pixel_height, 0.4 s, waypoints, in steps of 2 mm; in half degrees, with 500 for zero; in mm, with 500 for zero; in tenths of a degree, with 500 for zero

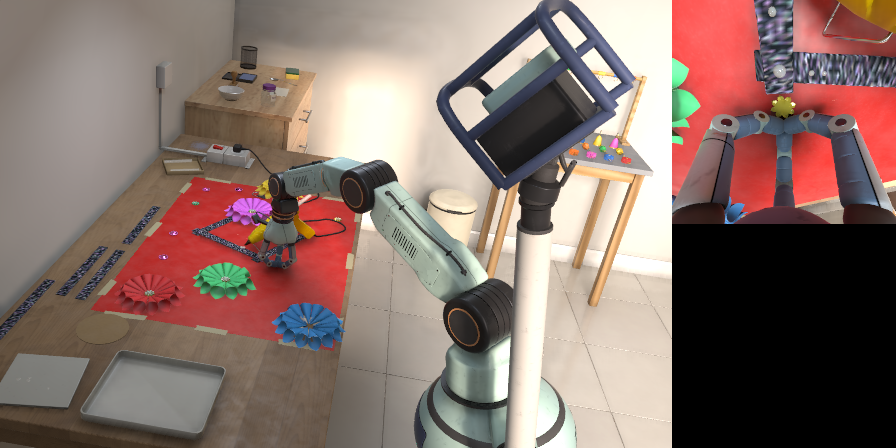R -44 970 1606, -1 100 1, 89 1 45, 0, tips 0 -7 133, 7 4 133, -6 4 132. Base. Camera 1722, 6 45 89, 99 -13 0

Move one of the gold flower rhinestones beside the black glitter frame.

R275265375501500500500t500502499i497497497m503498498 B500500500
